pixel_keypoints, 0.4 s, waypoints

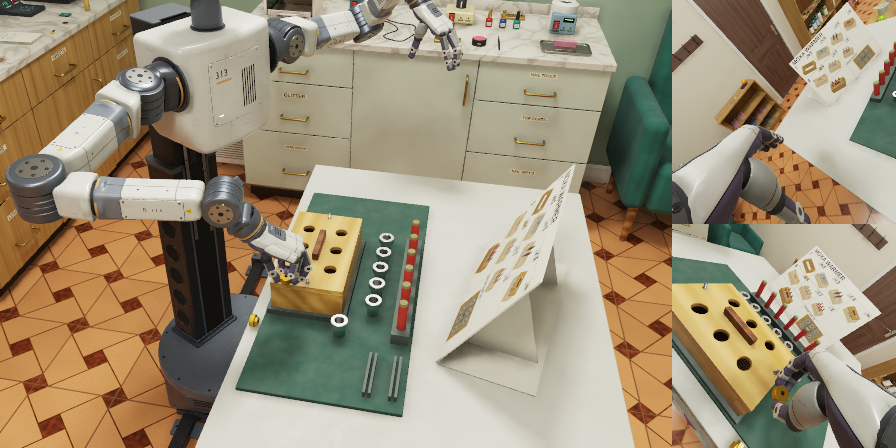R -100 104 1279, -1 81 58, 99 -6 10, 18, tips 15 31 124, 24 64 125, 6 64 125, -9 40 59, -21 40 53. L 243 -419 1655, -2 81 58, -78 -37 50, 96, tips 15 12 123, 21 -106 124, 4 -106 125, -13 -107 122, -28 -104 102. Base. Camera 1810, 2 -81 -58

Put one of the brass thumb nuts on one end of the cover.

R465456548459529545471528545t502515496i499492498m500493497r499502497l500501499 L598184500
